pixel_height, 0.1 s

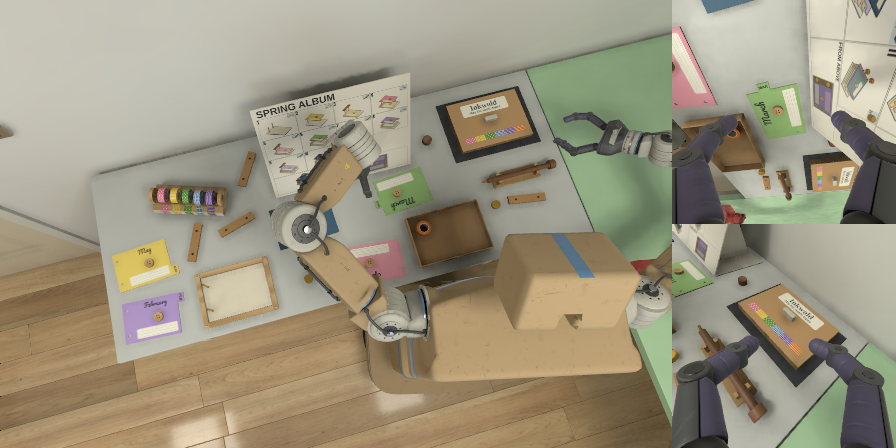R 628 1093 534, -74 51 45, 46 -11 88, 49, tips 0 -33 146, 0 33 146. L 87 1102 411, 22 97 4, -14 -1 99, 94, tips 0 56 146, 0 -55 147. Base. Camera 1264, 1 97 24, 100 -1 0

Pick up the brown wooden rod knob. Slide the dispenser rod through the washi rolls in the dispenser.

R563130171499496500492t500504500i500490500 L366174164501497500486t500488500i500512500 B500500500
